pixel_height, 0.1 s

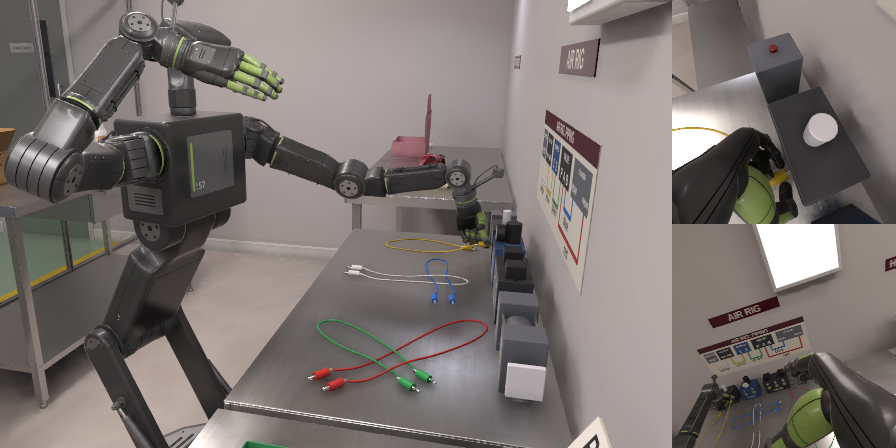R -155 39 1092, 55 56 62, 78 -10 -61, 96, tips 15 -12 123, 21 106 124, 4 106 125, -13 107 122, -28 104 102. L 413 481 1421, 27 80 -53, -20 -49 -85, 8, tips 16 -30 106, 18 -64 108, 6 -43 71, -10 -41 63, -21 -40 57. Base. Camera 520, 0 28 96, 100 0 0

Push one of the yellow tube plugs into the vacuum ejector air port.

R255084481 L486248038500500500501t501501500i501500499m500500503r500500502l500500502
